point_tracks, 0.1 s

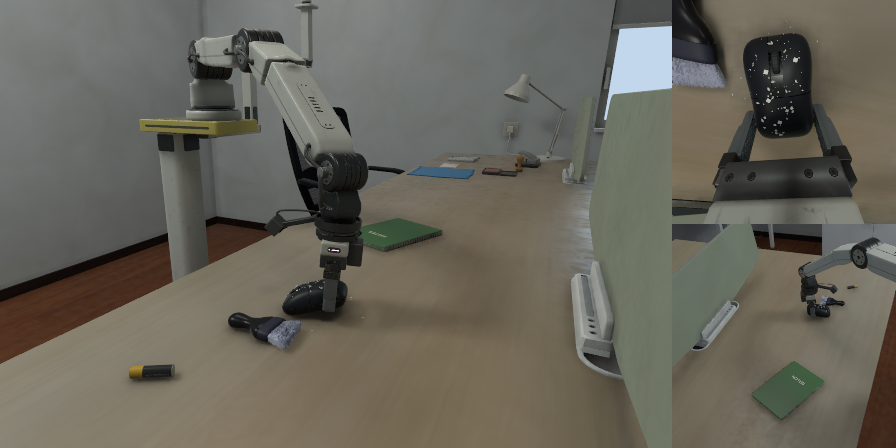R -7 106 675, -9 96 28, 9 -27 96, 63. Camera 1071, 1 -96 -28
0: (337.5, 217.4, 0.641)
1: (327.9, 303.6, 0.635)
2: (333.2, 280.8, 0.715)

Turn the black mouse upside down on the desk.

0: (336.7, 204.1, 0.636)
1: (322.1, 289.9, 0.631)
2: (328.0, 268.8, 0.709)
